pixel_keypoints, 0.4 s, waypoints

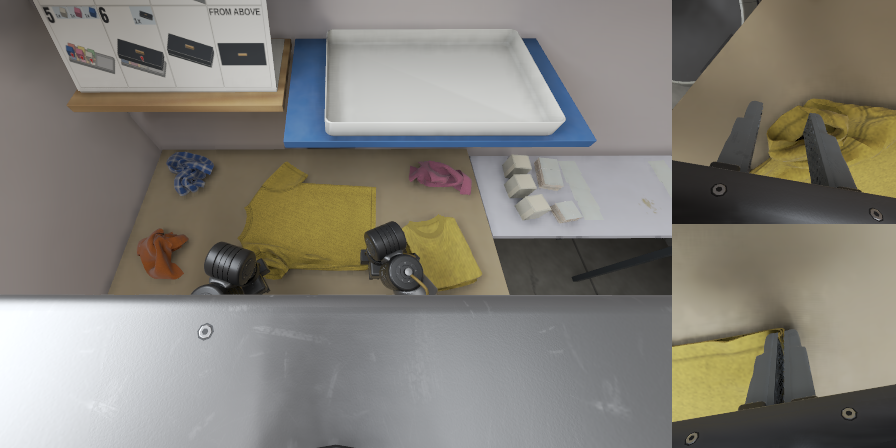R 110 129 760, 0 44 90, 0 90 -44, 3. L -206 156 695, 0 38 92, -53 -78 32, 36. Base. Head 0 64. Camera 1520, 0 -44 -90

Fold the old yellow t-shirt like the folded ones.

R542543499536559497536567502 L409568504418569502428594504 B500500500 E500500
